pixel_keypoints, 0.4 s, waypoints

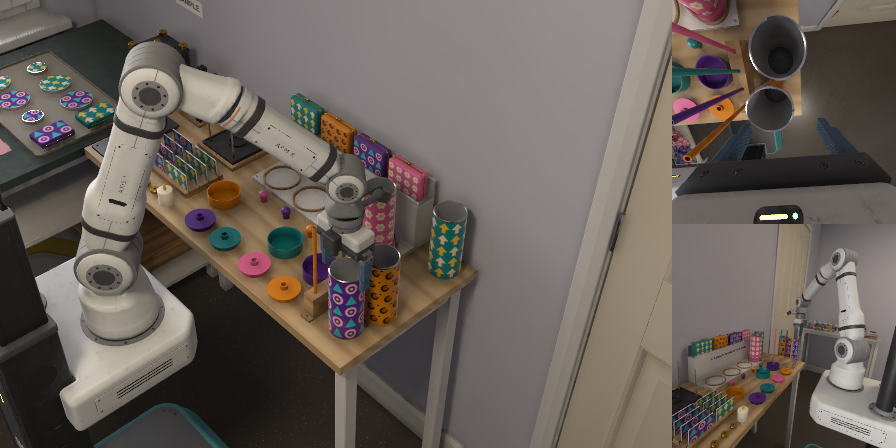R 19 89 1666, 1 75 66, 67 48 -56, 94. Base. Camera 1359, 0 -75 -66

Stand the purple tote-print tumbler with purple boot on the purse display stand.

R511482514490529514532575513 B500500500
